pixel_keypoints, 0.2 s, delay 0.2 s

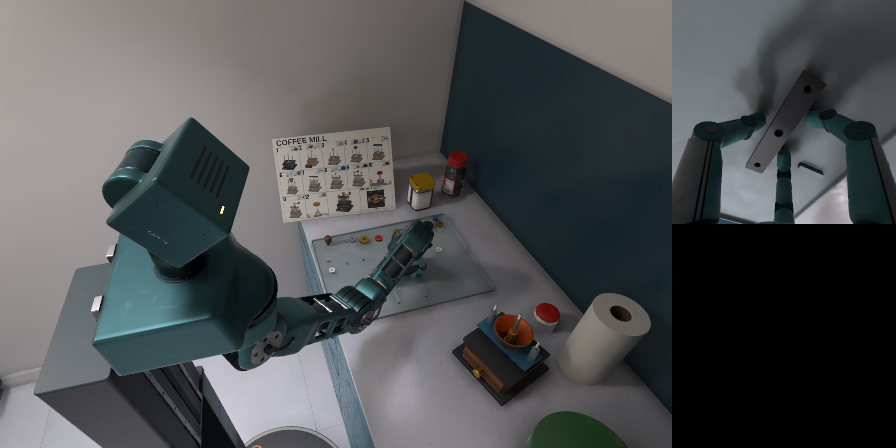R 205 151 1244, 4 73 68, 24 65 -72, 55, tips 0 -33 153, 32 19 152, -32 19 153. Base. Camera 991, -4 -73 -68

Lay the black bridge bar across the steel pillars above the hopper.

R567531500561560496568582504t500508501i494497500m506496500 B500500500
